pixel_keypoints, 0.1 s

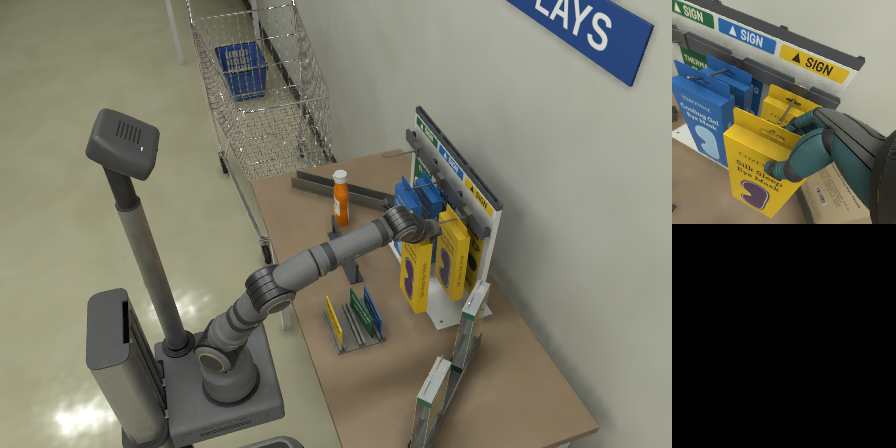R 214 33 1445, -12 37 92, 95 -22 21, 28, tips 12 17 104, 20 58 106, 5 58 105. Base. Camera 1344, -3 -73 -68

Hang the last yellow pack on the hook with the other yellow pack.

R597491501578519502590515500t501512497i499493498m500494498 B500500500
